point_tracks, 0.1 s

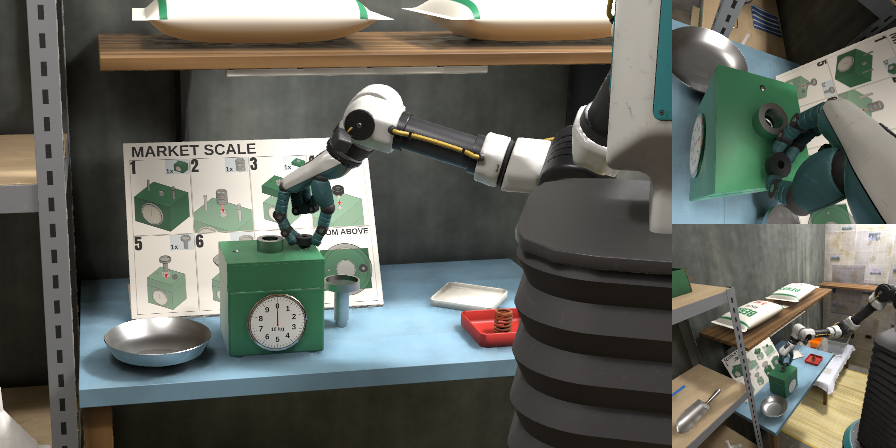R -47 19 1699, -1 97 25, -95 -9 31, 19, tips 15 29 124, 24 64 124, 6 63 124, -10 40 63, -21 39 57. Base. Camera 620, 1 -97 -26
0: (304.0, 157.9, 1.668)
1: (316.3, 236.7, 1.693)
2: (291.9, 234.4, 1.705)
3: (0.015, 0.029, 0.124)
4: (0.024, 0.064, 0.124)
5: (0.006, 0.063, 0.124)
6: (-0.010, 0.040, 0.063)
7: (-0.021, 0.039, 0.057)
base: (0.000, 0.000, 0.000)

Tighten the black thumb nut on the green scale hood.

0: (303.5, 157.5, 1.669)
1: (309.8, 236.6, 1.692)
2: (297.5, 233.9, 1.707)
3: (0.017, 0.051, 0.116)
4: (0.022, 0.054, 0.121)
5: (0.005, 0.056, 0.121)
6: (-0.010, 0.040, 0.060)
7: (-0.020, 0.040, 0.055)
